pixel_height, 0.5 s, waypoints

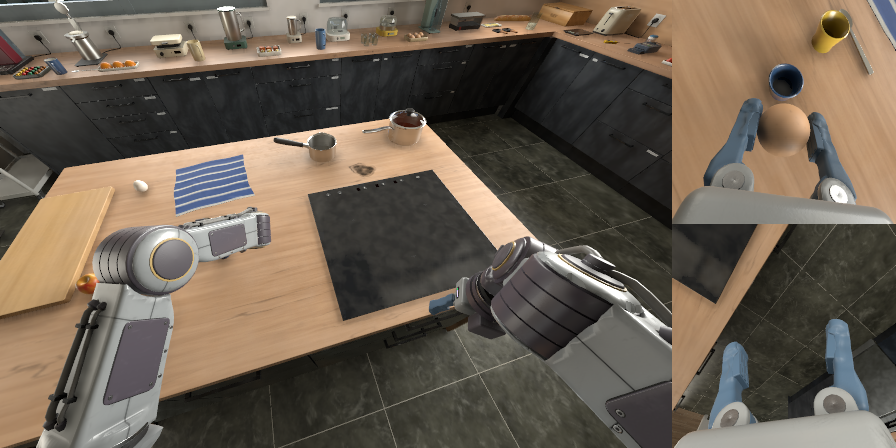R 215 404 102, 0 100 0, 93 0 -36, 72. L -330 575 351, -61 75 24, 37 0 93, 39. Base. Camera 683, 0 80 59, 100 0 0

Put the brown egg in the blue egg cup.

R460315279 L213240087504500509498 B500500500
